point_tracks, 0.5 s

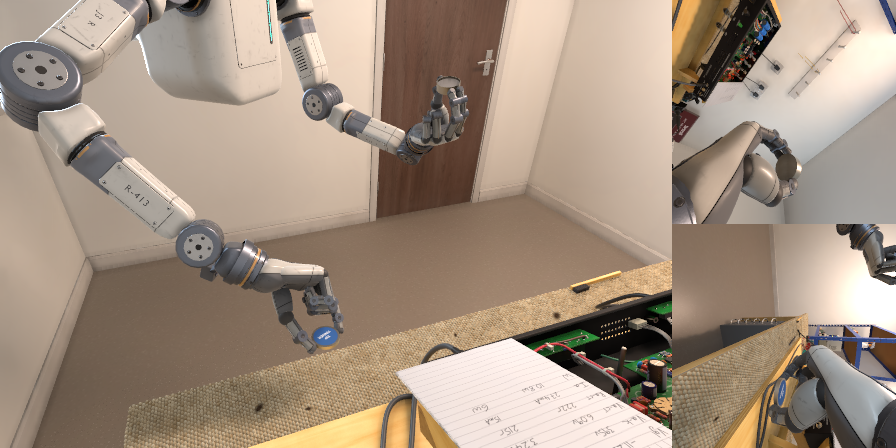R -17 163 574, 47 88 -8, 76 -36 55, 24, tips 14 19 124, 16 71 125, 7 45 62, -10 43 56, -22 41 50. L 200 -239 686, -12 -67 -73, -30 -68 67, 32, tips 14 -23 124, 23 -69 125, 7 -70 125, -10 -43 56, -22 -42 50. Camera 533, -1 -86 -51
0: (286.1, 261.4, 0.584)
1: (311.7, 340.6, 0.562)
2: (334.8, 325.2, 0.586)
3: (0.014, 0.019, 0.124)
4: (0.016, 0.071, 0.125)
5: (0.007, 0.045, 0.062)
6: (-0.010, 0.043, 0.056)
7: (-0.022, 0.041, 0.050)
10: (441.7, 143.8, 0.774)
11: (440.3, 82.3, 0.703)
12: (454.7, 95.2, 0.669)
13: (0.014, -0.023, 0.124)
14: (0.023, -0.069, 0.125)
15: (0.007, -0.070, 0.125)
16: (-0.010, -0.043, 0.056)
17: (-0.022, -0.042, 0.050)

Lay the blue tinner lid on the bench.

0: (280.9, 307.0, 0.614)
1: (308.8, 381.2, 0.594)
2: (323.4, 370.5, 0.611)
3: (0.016, 0.031, 0.122)
4: (0.017, 0.060, 0.123)
5: (0.007, 0.044, 0.063)
6: (-0.010, 0.042, 0.056)
7: (-0.022, 0.041, 0.051)
10: (441.7, 143.7, 0.774)
11: (442.4, 83.9, 0.699)
12: (452.5, 93.0, 0.674)
13: (0.016, -0.051, 0.115)
14: (0.021, -0.056, 0.122)
15: (0.006, -0.055, 0.119)
